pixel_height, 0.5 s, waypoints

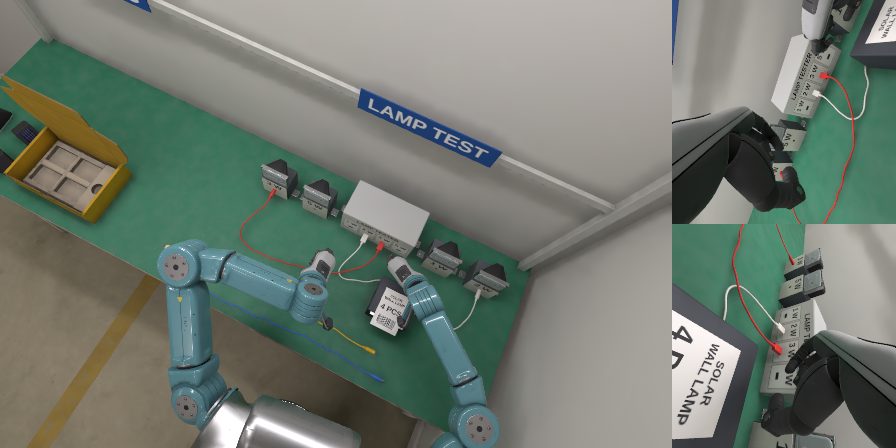R 270 1195 317, 34 90 26, -60 0 80, 20, tips 17 23 107, 17 71 107, 6 44 74. L 5 1087 294, -35 90 25, -58 0 -82, 16, tips 17 -26 106, 17 -69 108, 6 -44 74. Base. Camera 1289, 6 93 35, 100 -6 0

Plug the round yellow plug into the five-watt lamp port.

R395290094500524500501t500499501i500500500m500500500 L264252155501491501501t499501500i500500500m500500500 B500500500
